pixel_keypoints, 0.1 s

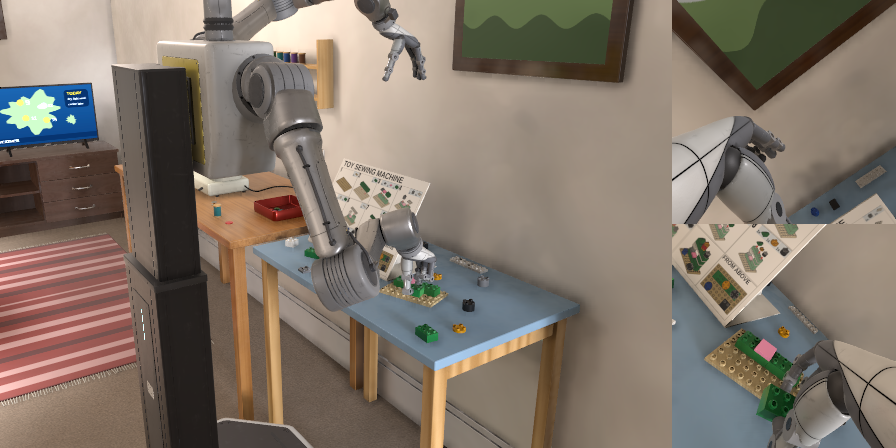R 201 170 1558, 0 95 31, 60 -24 76, 13, tips 16 29 122, 23 70 123, 7 48 68, -11 45 61. L 192 -413 1702, 0 95 31, -83 17 -53, 104, tips 9 10 133, 25 -112 135, 6 -113 135, -11 -113 131. Base. Camera 687, -1 -95 -31

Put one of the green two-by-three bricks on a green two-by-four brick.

R587521516583588520587585512t503522493i500478489m500500500r500500500 L569211500550280500584277500 B500500500
